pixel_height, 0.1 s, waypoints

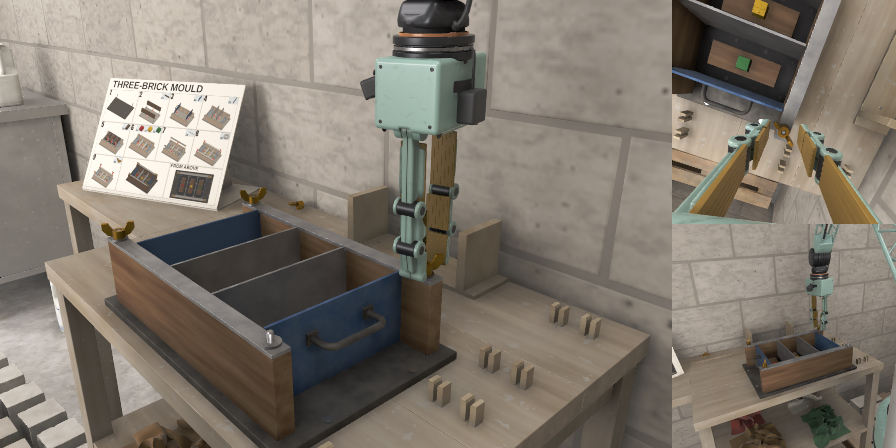R 108 298 686, 0 100 0, 60 0 80, 48. Base. Camera 448, -1 35 94, 100 2 0

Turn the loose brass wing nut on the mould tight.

R424252149500501501460 B500500500
